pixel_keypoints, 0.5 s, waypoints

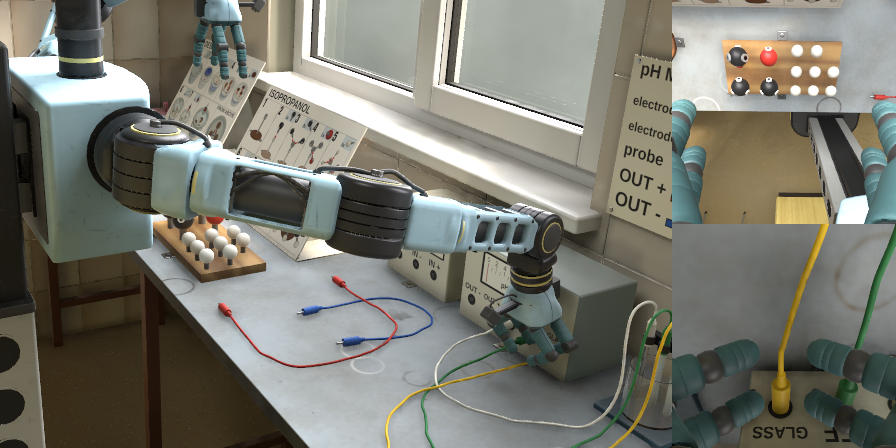R 298 205 1250, 10 89 45, -54 -33 78, 25, tips 19 -21 109, 19 20 109, -19 20 109, -19 -21 109. L -221 -301 1551, -6 93 36, 52 33 -79, 112, tips 19 66 131, 19 -66 131, -19 -66 131, -19 66 131. Base. Camera 663, 5 -93 -36

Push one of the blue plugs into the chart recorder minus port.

R660566489666671501637662485t500499500i500500500m500500500r500500500 L384166500
